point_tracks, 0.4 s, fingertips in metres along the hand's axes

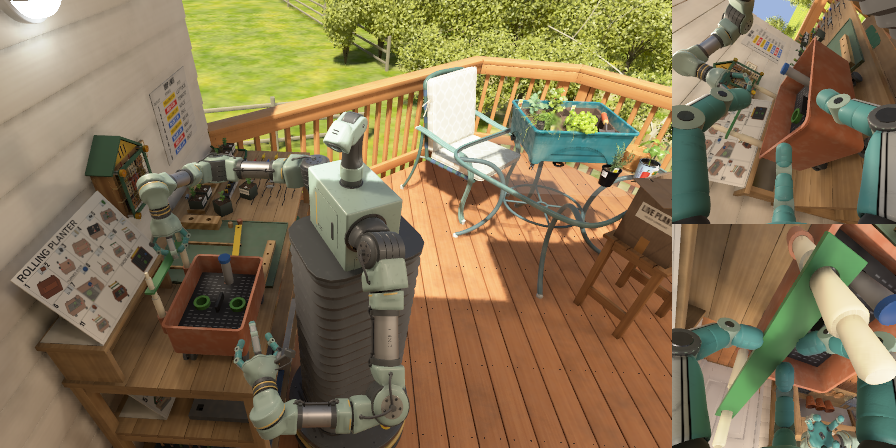R -523 100 1304, 8 86 50, 99 -3 -10, 30, tips 0 -28 133, 16 11 132, -19 12 131. L -225 309 1104, -31 -58 75, 82 24 52, 67, tips 0 42 146, 36 -21 147, -36 -21 146. Base. Camera 1999, 1 -79 -61
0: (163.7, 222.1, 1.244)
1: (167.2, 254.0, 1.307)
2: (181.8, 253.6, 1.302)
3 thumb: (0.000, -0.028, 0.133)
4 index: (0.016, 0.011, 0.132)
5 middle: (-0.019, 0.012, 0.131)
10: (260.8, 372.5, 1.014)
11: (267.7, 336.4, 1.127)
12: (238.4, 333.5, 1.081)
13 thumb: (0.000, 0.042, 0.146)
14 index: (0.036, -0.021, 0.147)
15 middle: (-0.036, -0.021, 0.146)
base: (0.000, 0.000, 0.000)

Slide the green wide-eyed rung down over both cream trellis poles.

0: (166.0, 229.6, 1.262)
1: (171.4, 260.7, 1.324)
2: (181.6, 260.4, 1.320)
3 thumb: (0.000, -0.020, 0.129)
4 index: (0.015, 0.003, 0.130)
5 middle: (-0.019, 0.007, 0.130)
10: (260.8, 372.6, 1.014)
11: (267.7, 336.4, 1.127)
12: (238.4, 333.5, 1.081)
